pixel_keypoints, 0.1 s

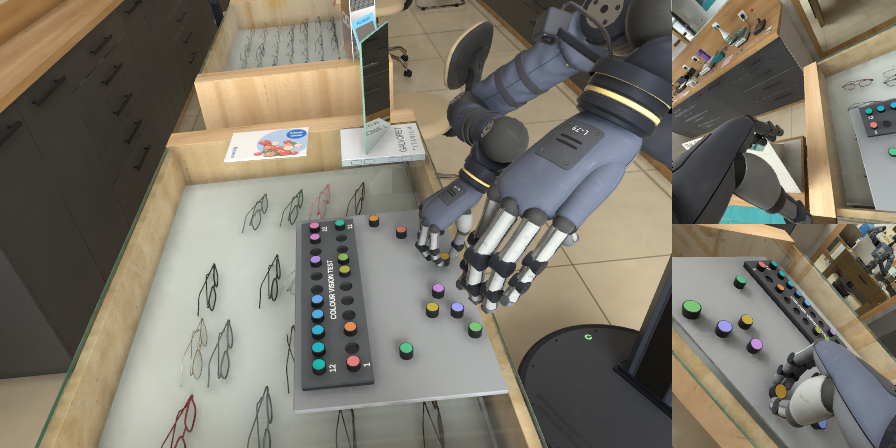R 191 55 895, 7 79 61, -94 26 -23, 15, tips 15 31 125, 24 60 126, 6 61 126, -9 40 65, -21 39 60. L 169 31 462, 9 79 61, 88 -34 32, 96, tips 15 12 123, 21 -106 124, 4 -106 125, -13 -107 122, -28 -104 102. Base. Camera 1435, -9 -79 -61

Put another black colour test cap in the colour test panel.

R608449483609532483599537487t500506498i499498499m500500498r499500497l500500497 L704375500 B500500500
